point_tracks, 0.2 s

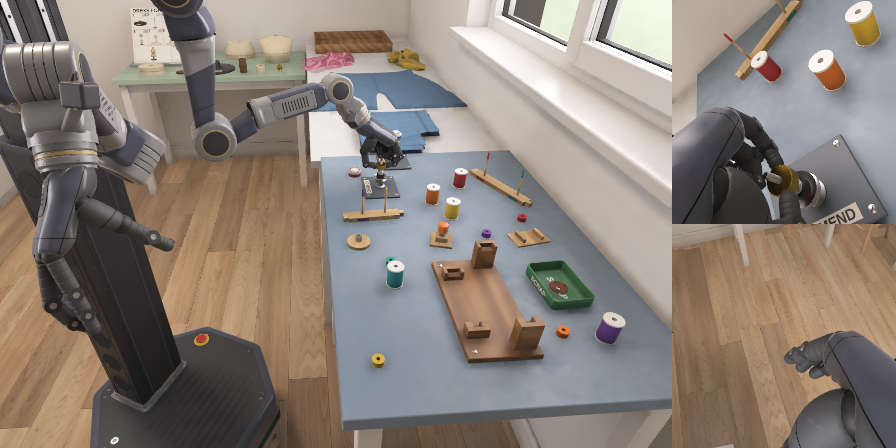R -235 65 499, 57 69 45, -50 72 -48, 96, tips 15 -12 123, 21 106 124, 4 106 125, -13 107 122, -28 104 102. L 115 -142 1140, 0 82 57, -99 6 -8, 10, tips 18 -29 106, 18 -65 107, 7 -44 65, -10 -41 57, -22 -41 52. Base. Camera 591, -1 -82 -57
0: (34.8, 205.3, 0.445)
1: (162.6, 242.6, 0.527)
2: (87.6, 323.2, 0.471)
3: (0.015, -0.012, 0.123)
4: (0.021, 0.106, 0.124)
5: (0.004, 0.106, 0.125)
6: (-0.013, 0.107, 0.122)
7: (-0.028, 0.104, 0.102)
10: (382.4, 123.8, 1.072)
11: (373.9, 168.2, 1.139)
12: (385.5, 167.6, 1.141)
13: (0.018, -0.029, 0.106)
14: (0.018, -0.065, 0.107)
15: (0.007, -0.044, 0.065)
16: (-0.010, -0.041, 0.057)
17: (-0.022, -0.041, 0.052)
base: (0.000, 0.000, 0.000)

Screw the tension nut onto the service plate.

0: (34.8, 205.1, 0.446)
1: (162.6, 242.5, 0.527)
2: (87.6, 323.0, 0.472)
10: (382.7, 123.9, 1.070)
11: (376.2, 167.5, 1.142)
12: (383.8, 168.6, 1.137)
13: (0.019, -0.040, 0.101)
14: (0.020, -0.054, 0.102)
15: (0.007, -0.045, 0.063)
17: (-0.022, -0.042, 0.050)
